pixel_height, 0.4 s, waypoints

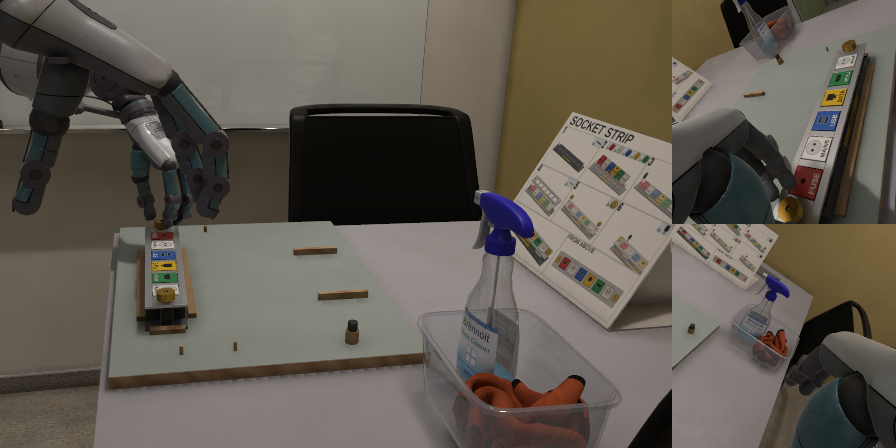R -173 175 599, 0 100 0, 97 0 24, 119, tips 21 -14 152, 30 130 154, 6 130 155. L -291 402 1258, 0 100 -1, -84 0 54, 32, tips 21 -32 153, 34 -85 154, 9 -84 154. Base. Camera 487, 1 31 95, 100 -5 0

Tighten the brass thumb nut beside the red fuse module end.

R118192312t500500500i500500500m500500500 L160212085500440499500t500500500i500500500m500500500 B500500500
